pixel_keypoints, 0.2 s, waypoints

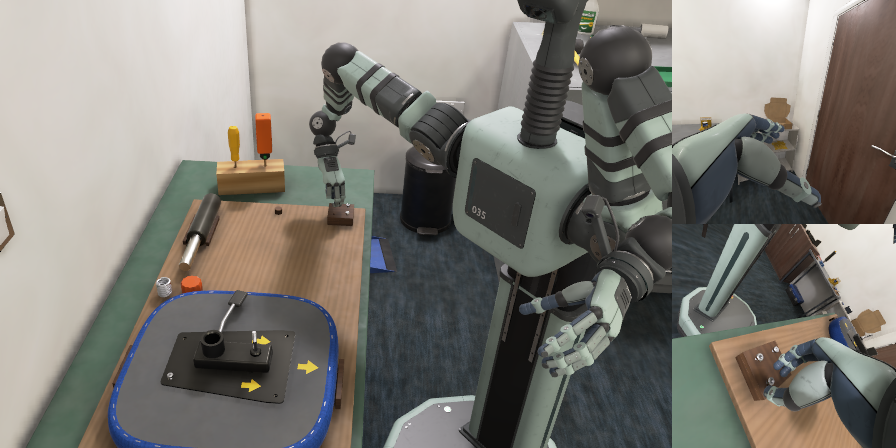R -2 -66 1702, -3 81 58, 28 57 -77, 23, tips 12 22 104, 20 57 105, 6 57 105, -8 34 55. L 233 123 738, -89 41 21, 4 -37 93, 81, tips 13 10 103, 18 -89 104, 3 -89 105, -11 -90 102. Base. Camera 992, 2 -82 -58

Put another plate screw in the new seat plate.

R500407501495456503501472499t500499500i500500500m500500500r500500500 L800596500689624500710692500 B500500500
